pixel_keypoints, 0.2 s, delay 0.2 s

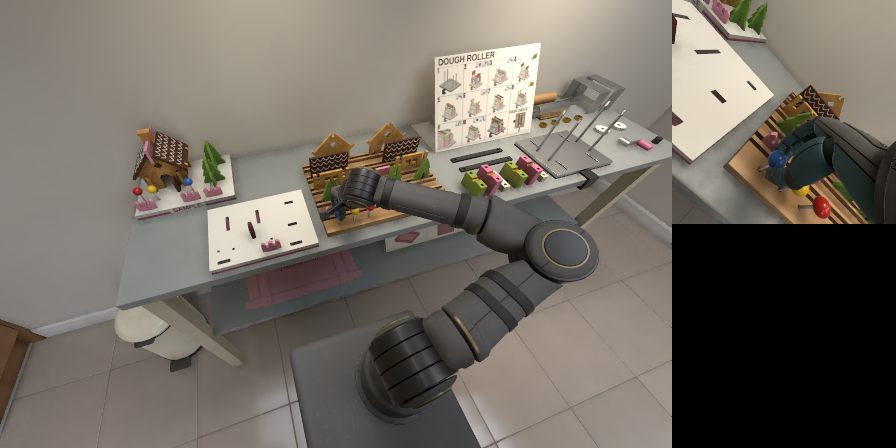R 8 -29 717, 1 62 79, -30 -75 59, 20, tips 13 23 105, 18 57 105, 3 55 106. Base. Head -18 52. Camera 1472, 0 -62 -79

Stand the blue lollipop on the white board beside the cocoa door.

R502432501503488508501478493t501510497i500494499m500496499 B500500500
